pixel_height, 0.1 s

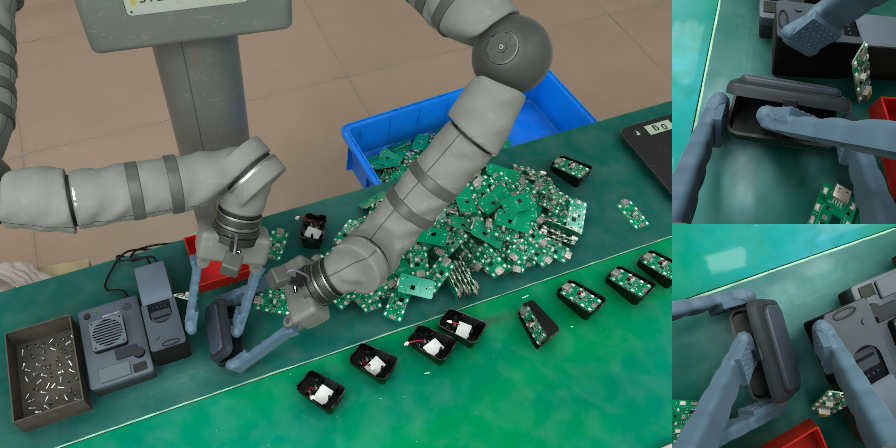R -156 881 435, -24 84 -49, -94 -32 -9, 52. L -132 918 439, -80 58 -19, -23 0 97, 96. Camera 940, 2 82 58, 100 -3 0

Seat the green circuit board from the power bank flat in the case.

R204320069498500500500 L232330022500500500495
